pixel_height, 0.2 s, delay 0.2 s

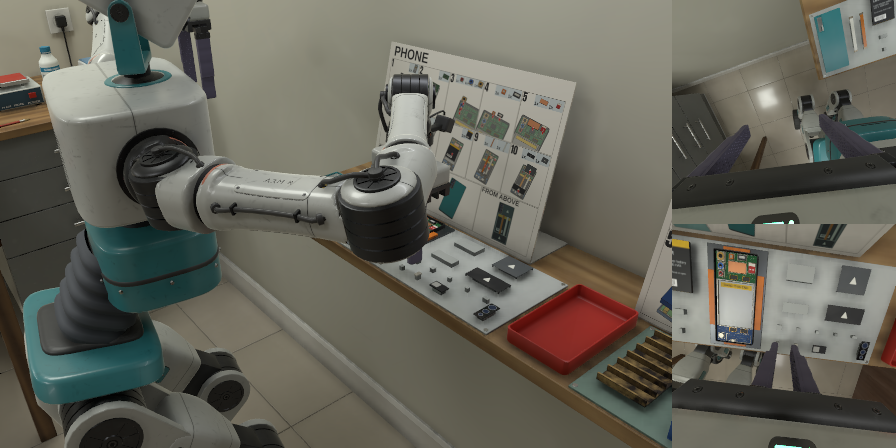R 95 526 881, 0 100 1, 58 1 -81, 23. L -299 351 1295, 0 100 0, 45 0 -89, 128. Base. Camera 569, -2 47 88, 100 4 0

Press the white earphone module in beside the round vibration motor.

R417261034500500500500 L199083218 B500500500
